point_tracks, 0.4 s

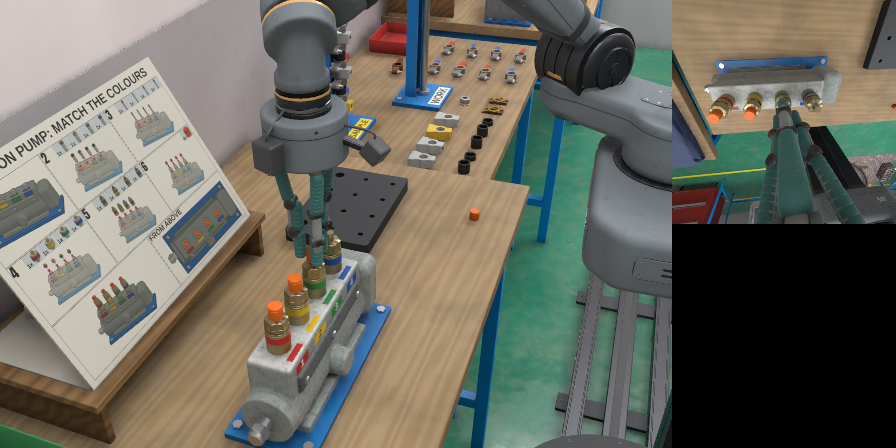R -30 32 942, 3 83 56, -32 -52 79, 17. Base. Camera 1512, -3 -83 -56
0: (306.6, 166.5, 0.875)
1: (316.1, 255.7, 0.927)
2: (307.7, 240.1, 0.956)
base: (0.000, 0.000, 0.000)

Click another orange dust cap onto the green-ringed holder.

0: (307.2, 173.6, 0.880)
1: (315.6, 260.5, 0.935)
2: (308.8, 247.8, 0.959)
